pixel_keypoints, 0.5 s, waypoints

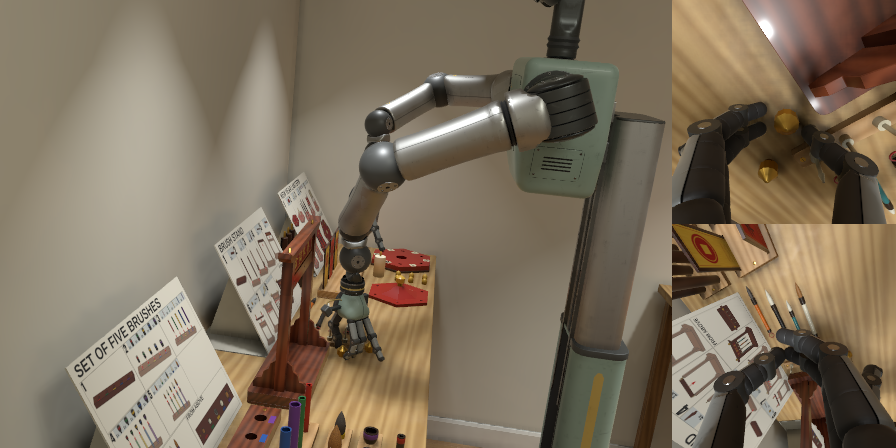R 53 31 1891, -26 93 26, 84 35 -41, 0, tips 0 -7 145, 23 1 146, 0 7 147, -23 94 136. L 25 304 1703, -9 96 25, -66 -25 71, 38, tips 0 28 144, 23 -27 147, 0 -27 146, -23 -98 133. Base. Camera 743, 9 -96 -25

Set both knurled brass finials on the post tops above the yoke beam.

R530454500t500502499i500500500m500497499r500501499 L513618501500678503517693500t500500500i500499500m500500500r500495496 B500500500
